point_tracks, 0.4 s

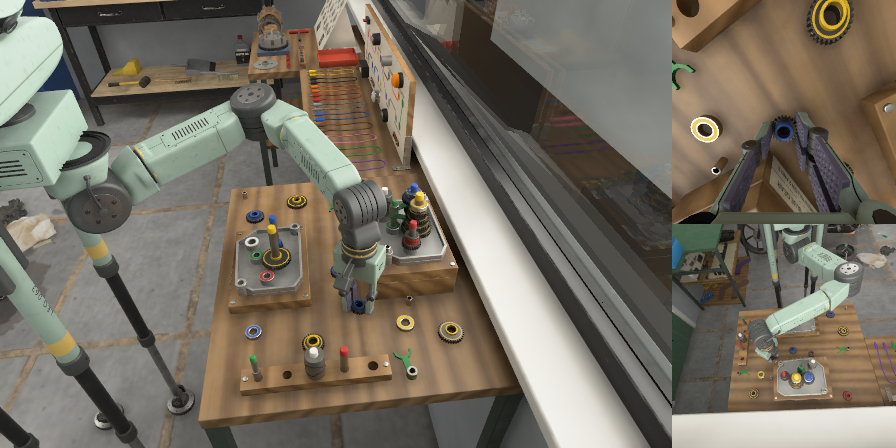R 47 156 881, 3 76 65, -90 -26 36, 29. Base. Camera 708, -3 -76 -65
0: (358.5, 258.3, 0.803)
1: (369.8, 305.2, 0.872)
2: (347.4, 297.1, 0.889)
base: (0.000, 0.000, 0.000)

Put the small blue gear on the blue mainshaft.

0: (358.4, 256.4, 0.801)
1: (367.5, 302.7, 0.871)
2: (349.5, 296.3, 0.885)
